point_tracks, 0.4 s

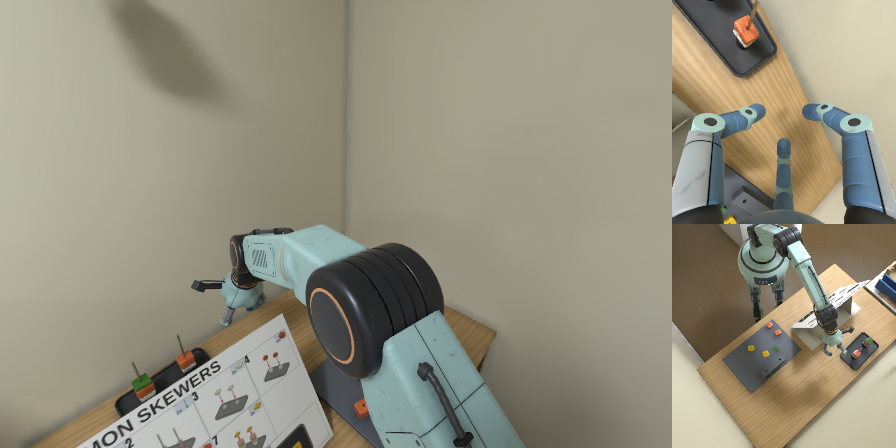R -247 206 763, -36 61 71, 28 -65 71, 49, tips 0 -32 146, 28 16 146, -29 16 147. Base. Camera 738, 0 -88 -47
0: (242.2, 283.5, 0.678)
1: (227.6, 318.6, 0.738)
2: (241.8, 295.0, 0.787)
3: (0.000, -0.032, 0.146)
4: (0.028, 0.016, 0.146)
5: (-0.029, 0.016, 0.147)
base: (0.000, 0.000, 0.000)

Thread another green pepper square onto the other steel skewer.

0: (286.4, 269.8, 0.721)
1: (269.5, 304.0, 0.782)
2: (280.7, 282.5, 0.831)
3: (0.000, -0.033, 0.146)
5: (-0.028, 0.016, 0.147)
